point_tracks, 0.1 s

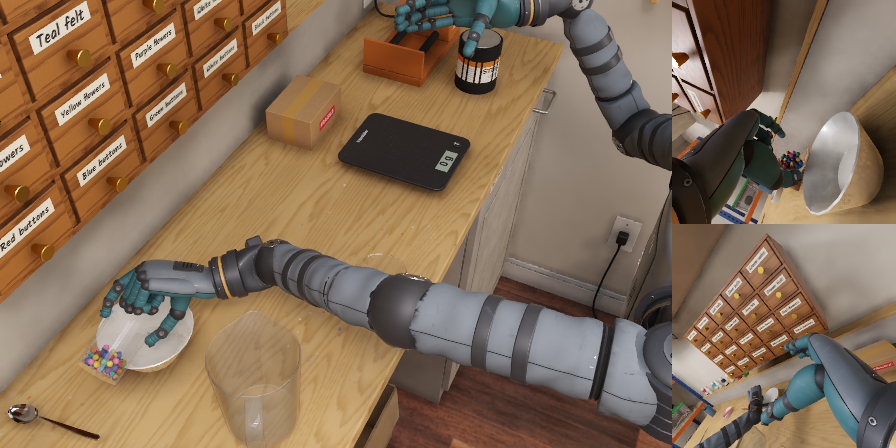R 140 -273 1000, -66 65 -38, -75 -55 36, 96, tips 15 -12 123, 21 106 124, 4 106 125, -13 107 122, -28 104 102. L -283 136 978, -62 76 16, 77 58 26, 38, tips 16 -10 125, 15 -82 126, 6 -45 63, -10 -42 56, -22 -42 51. Camera 883, -1 -71 -70
0: (484.0, -15.7, 1.045)
1: (468.3, 48.2, 0.979)
2: (402.1, 10.9, 1.021)
3: (0.015, -0.012, 0.123)
4: (0.021, 0.106, 0.124)
5: (0.004, 0.106, 0.125)
6: (-0.013, 0.107, 0.122)
7: (-0.028, 0.104, 0.102)
10: (180.7, 256.0, 0.959)
11: (147.0, 333.5, 0.986)
12: (111.2, 310.6, 0.971)
13: (0.016, -0.010, 0.125)
14: (0.015, -0.082, 0.126)
15: (0.006, -0.045, 0.063)
16: (-0.010, -0.042, 0.056)
17: (-0.022, -0.042, 0.051)

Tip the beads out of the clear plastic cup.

0: (484.0, -15.8, 1.045)
1: (468.3, 48.1, 0.979)
2: (402.1, 10.8, 1.021)
10: (185.5, 255.8, 0.975)
11: (143.2, 330.6, 0.988)
12: (118.2, 312.0, 0.980)
13: (0.016, -0.028, 0.123)
14: (0.016, -0.066, 0.124)
15: (0.006, -0.044, 0.063)
17: (-0.022, -0.042, 0.050)
